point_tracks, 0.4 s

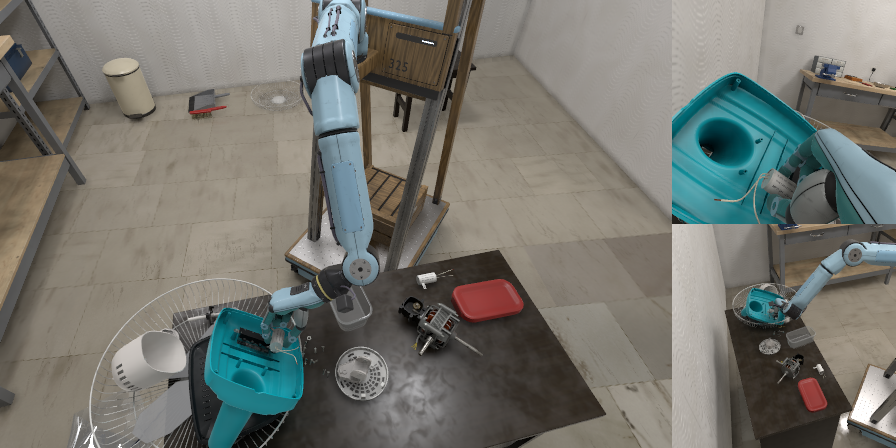R -120 239 773, -30 90 31, -95 -27 -14, 9, tips 15 30 124, 15 64 125, 6 44 65, -10 41 58, -21 40 53. Camera 854, -1 -67 -74
0: (292.3, 289.6, 0.735)
1: (283.7, 340.2, 0.775)
2: (270.1, 337.0, 0.771)
3: (0.015, 0.030, 0.124)
4: (0.015, 0.064, 0.125)
5: (0.006, 0.044, 0.065)
6: (-0.010, 0.041, 0.058)
7: (-0.021, 0.040, 0.053)

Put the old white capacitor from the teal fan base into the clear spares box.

0: (312.4, 255.8, 0.724)
1: (304.8, 303.5, 0.781)
2: (295.7, 300.7, 0.781)
3: (0.017, 0.052, 0.116)
4: (0.018, 0.044, 0.117)
5: (0.006, 0.044, 0.063)
6: (-0.010, 0.041, 0.057)
7: (-0.022, 0.042, 0.051)
